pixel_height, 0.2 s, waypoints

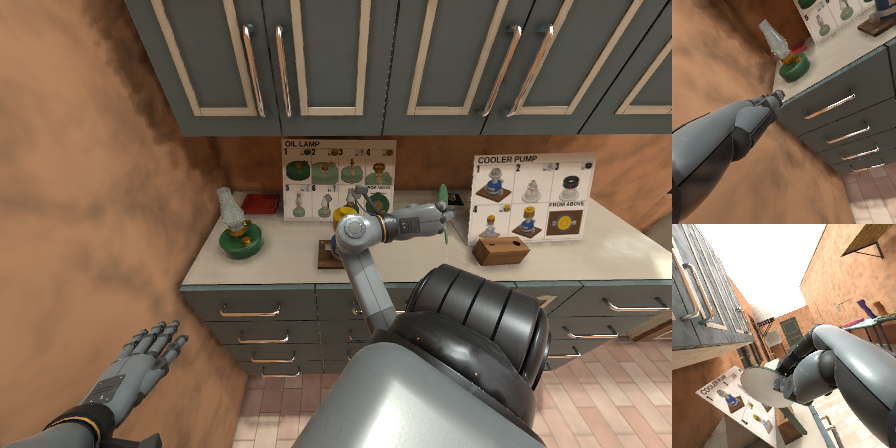R 241 327 433, 69 26 68, 71 -44 -55, 0, tips 17 40 123, 24 53 125, 6 52 124, -14 43 57. L -307 487 117, -5 99 12, 30 13 -95, 29, tips 58 -103 74, 34 -145 95, 6 -153 102, -22 -144 97. Base. Head -52 41. Camera 590, 0 66 75, 100 0 0

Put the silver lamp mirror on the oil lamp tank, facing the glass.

R413197267496474507500t507534481i498478489m500485490r500500500 L162385103500500500499t500500500i500501501m500501500r500499499 B500500500 E501500
